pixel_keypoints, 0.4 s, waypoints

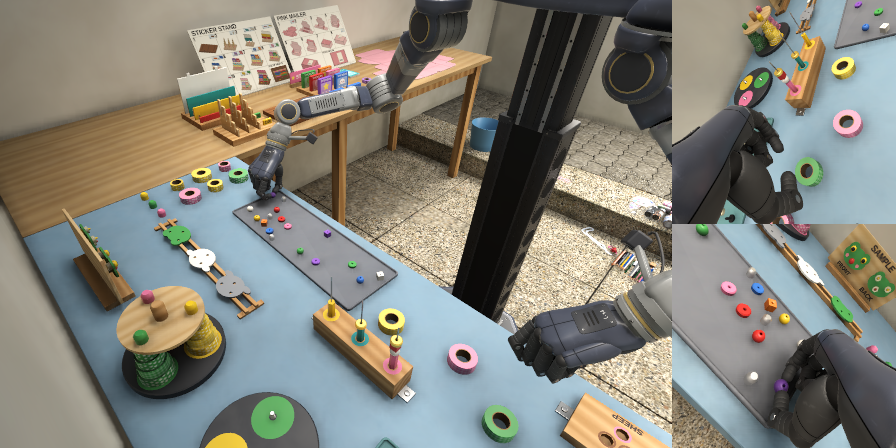R -185 -77 1124, -2 80 60, -52 50 -69, 4, tips 18 32 106, 19 59 108, 7 43 71, -10 40 63, -21 39 57. L 294 199 561, -3 78 62, 99 9 -6, 13, tips 18 -27 107, 17 -67 108, 7 -44 74, -10 -40 66, -21 -39 59. Base. Camera 1444, 0 -79 -62

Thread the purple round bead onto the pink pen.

R434393451440451452436455456t500502499i501497499m500500495r500501496l500501497 L739625500718708500690705500t500500501i500500500m500500500r500500500l500500500 B500500500
